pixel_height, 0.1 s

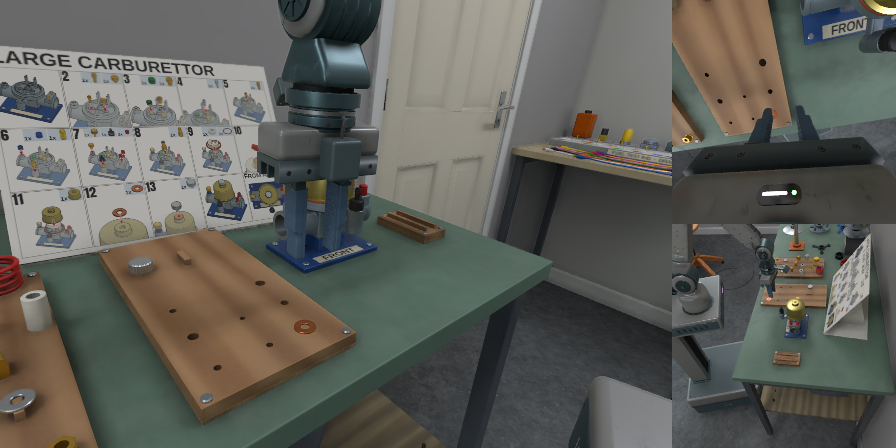R -10 167 380, 0 100 0, 82 0 57, 33. Camera 243, 3 36 93, 100 -7 0

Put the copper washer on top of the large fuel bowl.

R309276049499499500500
